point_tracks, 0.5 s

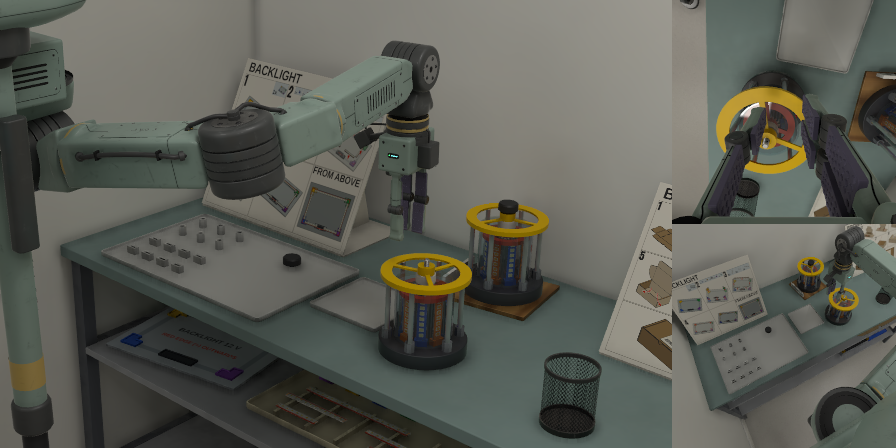R 104 0 1713, -1 93 36, 51 -31 80, 35. Camera 827, 2 -93 -37
0: (405.7, 147.9, 1.669)
1: (394.7, 228.4, 1.691)
2: (411.3, 217.4, 1.735)

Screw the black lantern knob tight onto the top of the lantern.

0: (349.2, 151.9, 1.795)
1: (338.6, 228.2, 1.812)
2: (357.1, 214.8, 1.868)
